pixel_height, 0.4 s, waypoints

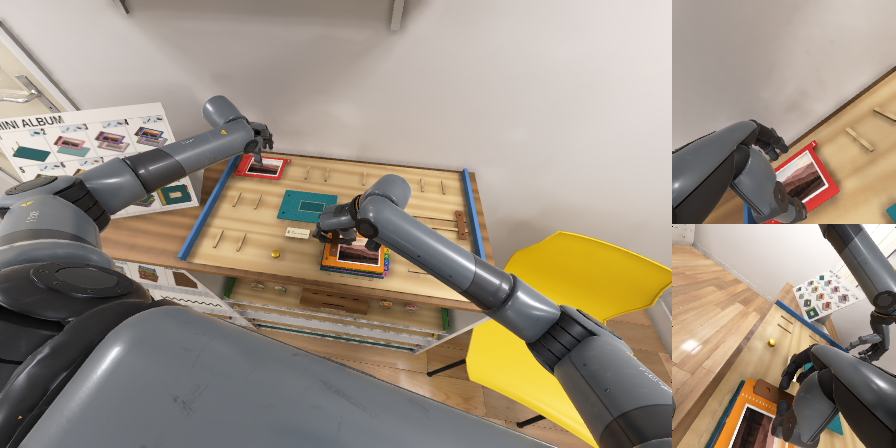R -5 564 326, 0 100 0, -95 0 31, 6, tips 17 29 108, 25 59 110, 6 45 63, -14 43 56. L -230 542 634, 1 100 -1, -13 -1 -99, 67, tips 17 -5 124, 27 -89 125, 6 -89 125, -16 -88 121. Base. Head 19 56. Camera 645, 0 83 56, 100 0 0

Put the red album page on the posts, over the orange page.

R326244068500500500494t501508497i499491495m500500500r500500500 L259155066500501501501t500500500i500500500m500500500r500501500 B500500500 E501500
